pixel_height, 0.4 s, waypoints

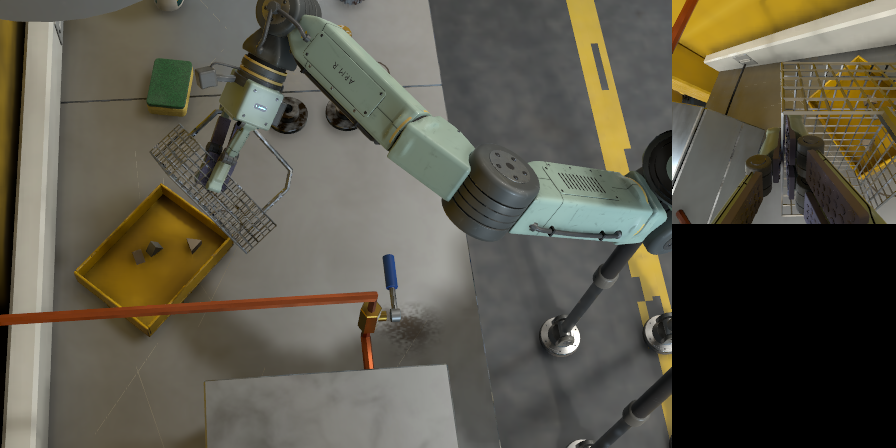R -106 1238 687, -40 60 -70, -35 60 72, 3. Camera 1475, 4 89 45, 100 -5 0

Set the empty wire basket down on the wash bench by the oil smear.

R285156220526525462497
